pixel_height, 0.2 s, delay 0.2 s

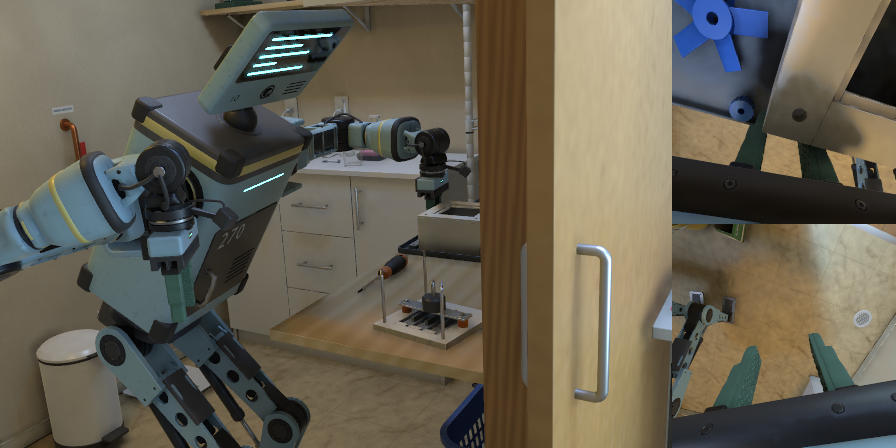R -252 369 987, 0 100 0, -1 0 -100, 50. L 226 498 1847, -1 100 0, -48 0 -88, 29. Base. Camera 542, -2 26 97, 100 7 0

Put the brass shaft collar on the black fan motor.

R182305172 L433227022500509500500 B500500500
